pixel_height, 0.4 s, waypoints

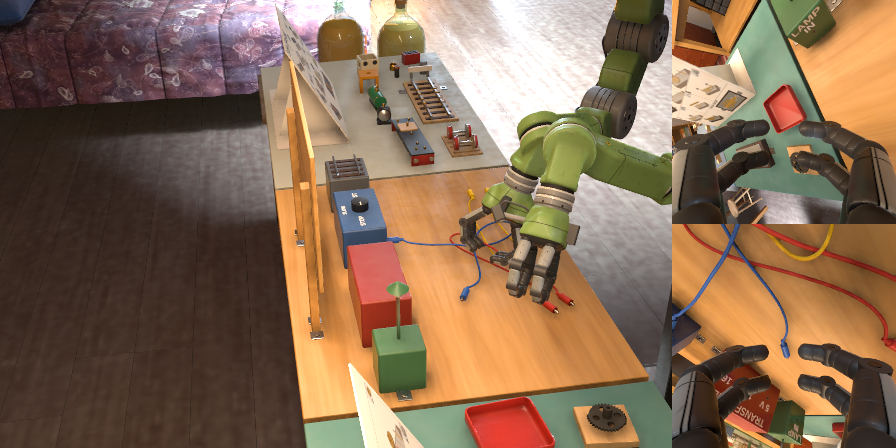R 237 899 1357, -39 91 -13, 80 27 -54, 28, tips 18 -22 131, 18 22 131, -18 22 131, -18 -22 131. L 255 799 1075, -32 79 -52, 32 61 72, 28, tips 18 22 131, 18 -22 131, -18 -22 131, -18 22 131. Base. Camera 970, -3 51 86, 100 5 0

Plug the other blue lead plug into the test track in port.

R471281018516492461499i500500500m500500500r500500500 L524300171500500500499t500501500i500499500m500499500r500501500 B500500500
